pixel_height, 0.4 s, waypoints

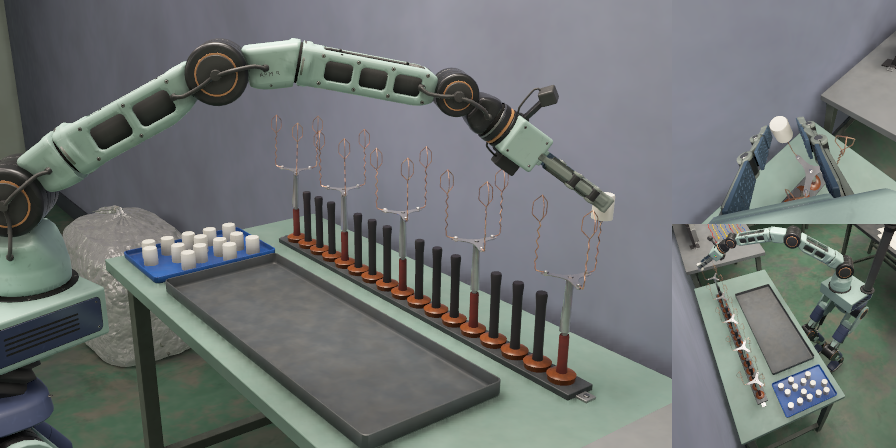R 398 371 1229, 80 60 4, 5 0 -100, 46. Base. Camera 696, -1 32 95, 100 2 0

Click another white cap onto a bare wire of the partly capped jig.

R547165364500500499499 B500500500
